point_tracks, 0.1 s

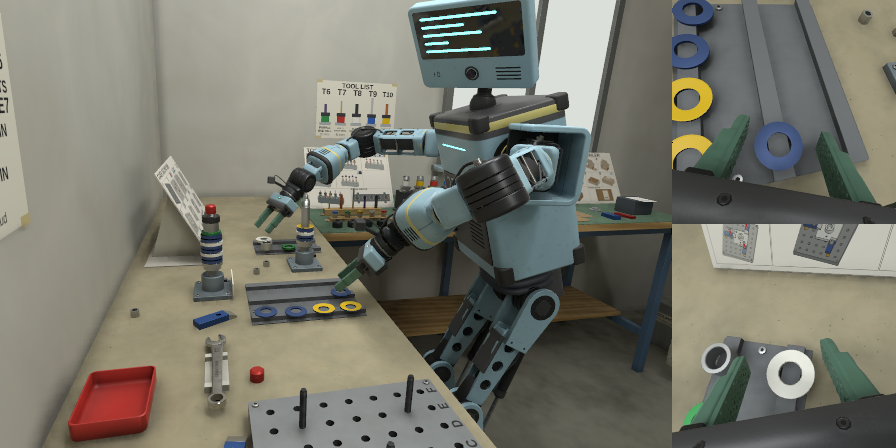R -240 8 1473, -60 76 -23, -59 -23 77, 67. L 15 139 1094, -73 64 25, 11 -25 96, 64. Base. Camera 463, 4 -97 -26
0: (285.5, 198.3, 1.501)
1: (268.9, 228.6, 1.439)
2: (256.7, 222.4, 1.507)
10: (377.7, 249.1, 1.064)
11: (342.7, 273.2, 1.135)
12: (339.2, 285.9, 1.054)
base: (0.000, 0.000, 0.000)

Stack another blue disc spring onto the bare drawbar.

0: (285.3, 198.3, 1.500)
1: (268.8, 228.6, 1.439)
2: (256.6, 222.4, 1.506)
10: (377.0, 256.8, 1.069)
11: (342.1, 280.2, 1.140)
12: (338.6, 293.5, 1.059)
